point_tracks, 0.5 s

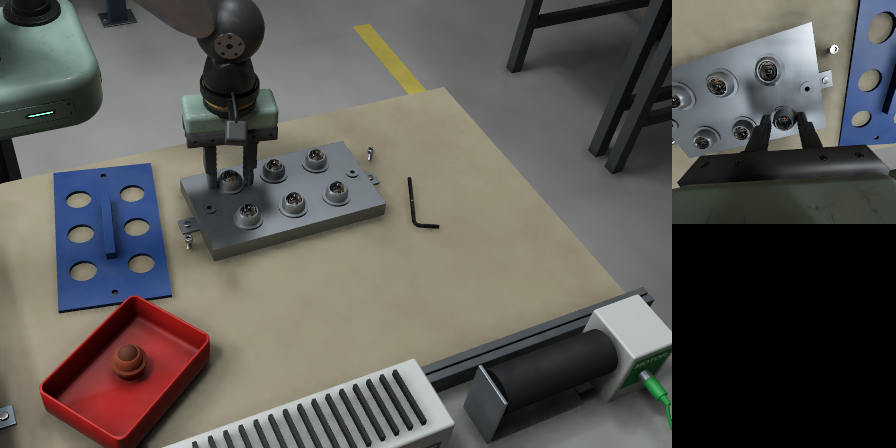R -138 -63 1040, -9 69 72, -96 12 -24, 36. Camera 751, 9 -69 -71
0: (228.9, 101.4, 0.954)
1: (250.5, 172.4, 1.047)
2: (207.6, 177.1, 1.033)

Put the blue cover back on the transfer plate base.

0: (226.6, 90.1, 0.941)
1: (252.2, 162.8, 1.035)
2: (201.3, 168.2, 1.018)
